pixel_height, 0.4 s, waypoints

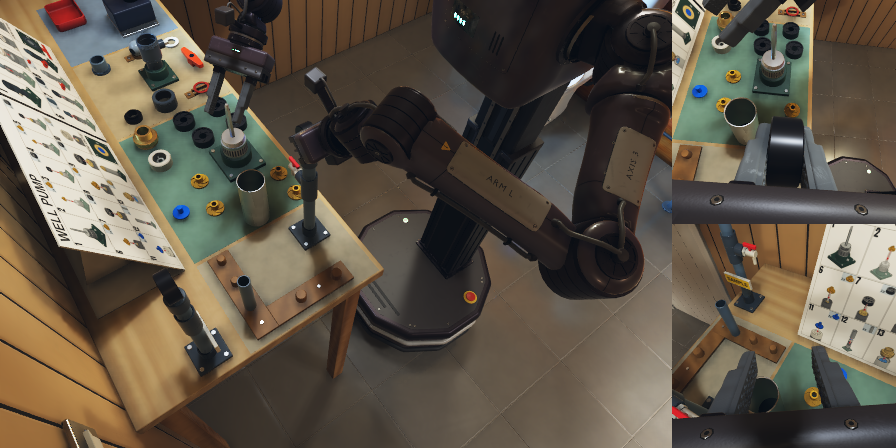R -175 644 628, -30 60 -74, -93 0 38, 46. L -24 626 556, -41 71 57, 80 -1 59, 22. Base. Camera 939, 4 85 52, 100 -5 0

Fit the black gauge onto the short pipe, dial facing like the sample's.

R223111294500500500500 L305140303501500501478 B500500500
